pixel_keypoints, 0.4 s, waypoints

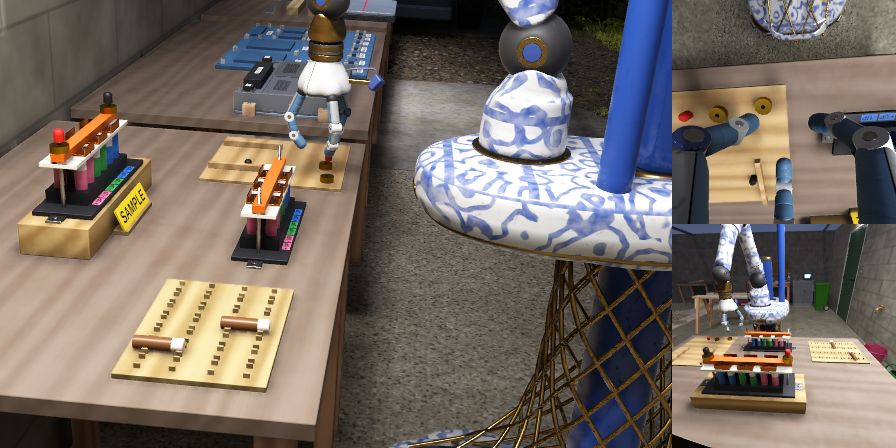R -25 -145 1545, -5 92 39, -62 28 -73, 56, tips 0 -36 146, 31 18 147, -31 18 147. Base. Camera 557, 5 -92 -39

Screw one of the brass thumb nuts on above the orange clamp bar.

R494302526501388529480406523t500500500i500500500m500500500 B500500500
